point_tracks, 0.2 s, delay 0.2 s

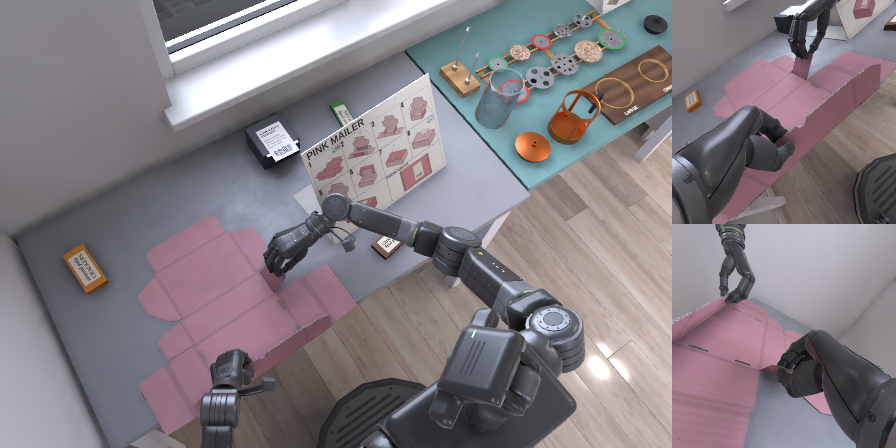R -136 120 1468, -34 70 63, -81 14 -58, 0, tips 16 46 120, 19 58 124, 4 61 124, -12 65 121, -27 59 110. L -206 346 1352, 21 37 90, 32 85 -43, 0, tips 22 -46 121, 22 -58 125, 5 -53 123, -12 -49 120, -28 -54 109. Base. Camera 1428, 5 -44 -89
0: (295.3, 238.1, 1.391)
1: (284.9, 269.4, 1.473)
2: (278.1, 270.8, 1.462)
3: (0.016, 0.046, 0.120)
4: (0.019, 0.058, 0.124)
5: (0.004, 0.061, 0.124)
6: (-0.012, 0.065, 0.121)
7: (-0.027, 0.059, 0.110)
10: (227.8, 362.4, 1.244)
11: (248.3, 374.4, 1.348)
12: (246.1, 366.3, 1.357)
13: (0.022, -0.046, 0.121)
14: (0.022, -0.058, 0.125)
15: (0.005, -0.053, 0.123)
16: (-0.012, -0.049, 0.120)
17: (-0.028, -0.054, 0.109)
base: (0.000, 0.000, 0.000)

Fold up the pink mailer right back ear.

0: (275.8, 245.0, 1.370)
1: (278.5, 272.9, 1.465)
2: (271.3, 275.5, 1.458)
3: (0.019, 0.068, 0.108)
4: (0.020, 0.040, 0.117)
5: (0.004, 0.051, 0.121)
6: (-0.012, 0.063, 0.121)
10: (228.1, 362.3, 1.245)
11: (248.7, 374.3, 1.349)
12: (246.5, 366.2, 1.357)
13: (0.017, -0.070, 0.108)
14: (0.020, -0.035, 0.114)
15: (0.005, -0.049, 0.121)
16: (-0.012, -0.048, 0.120)
base: (0.000, 0.000, 0.001)
